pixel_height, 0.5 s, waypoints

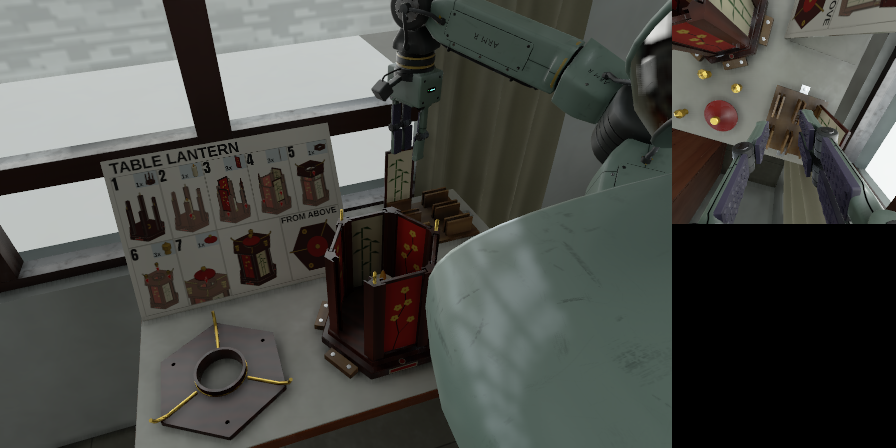R 120 412 753, -1 100 -1, -57 1 82, 33. Base. Camera 653, -3 62 79, 100 4 0

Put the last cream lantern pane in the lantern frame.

R400136206501536500503 B500500500
